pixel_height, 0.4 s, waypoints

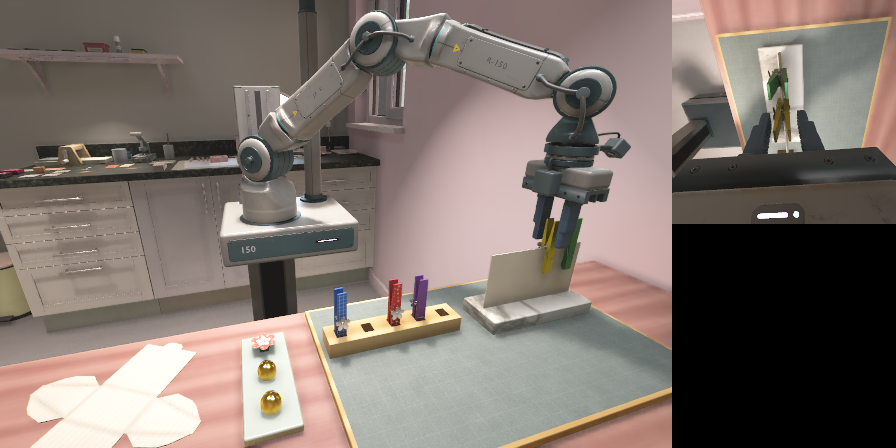R 361 205 509, 0 100 1, 29 1 -96, 32. Base. Camera 363, 0 33 94, 100 1 0

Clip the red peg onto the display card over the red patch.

R540215195500500500504 B500500500
